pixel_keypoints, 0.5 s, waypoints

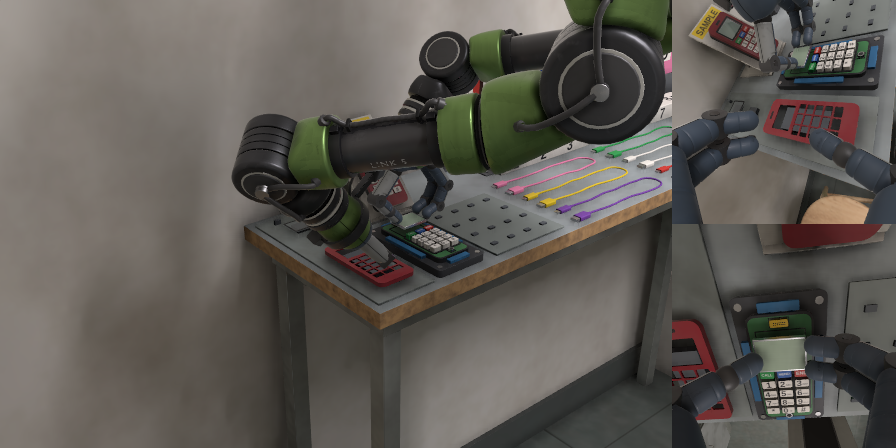R 110 -6 1191, 2 91 42, 81 -26 53, 33, tips 0 -26 129, 12 24 130, -12 24 130. L 26 4 1052, 20 11 97, 69 68 -22, 40, tips 0 29 130, 12 -28 131, -12 -28 131. Base. Camera 534, -3 -90 -42

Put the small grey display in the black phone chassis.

R574387506560506505584495504 L500487500t500500500i500500500m500500500
